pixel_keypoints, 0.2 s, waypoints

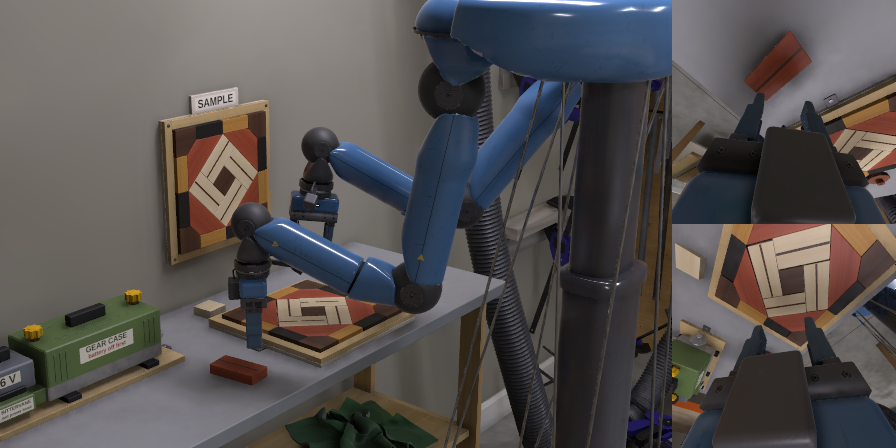R -55 58 2083, -11 95 28, 99 8 12, 57. L -155 210 1929, 0 95 31, -10 -30 95, 54. Base. Camera 852, 0 -95 -30

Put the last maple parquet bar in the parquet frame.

R482459497457540496494544497 L416575500 B500500500
